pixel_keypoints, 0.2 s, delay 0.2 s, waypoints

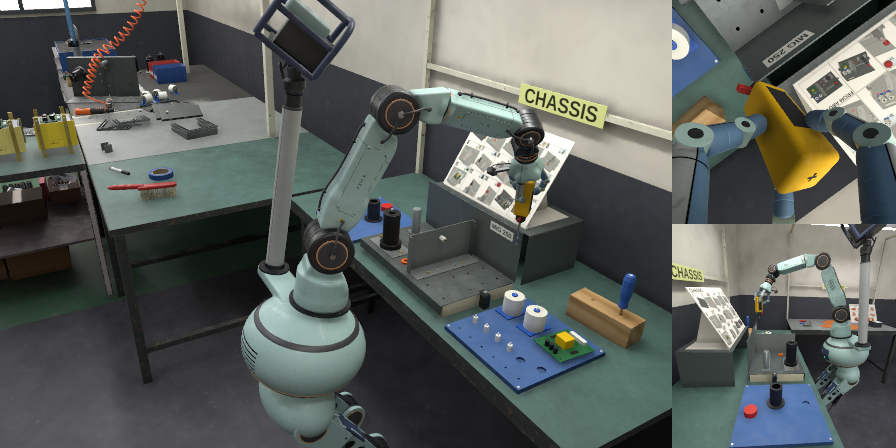R 537 -89 1562, 25 59 77, 47 -77 44, 39, tips 0 -25 145, 26 15 146, -24 13 146. Base. Camera 961, 0 -89 -45

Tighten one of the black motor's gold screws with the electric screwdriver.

R654389522650439524654422521t500537476i451474458m548478458 B500500500
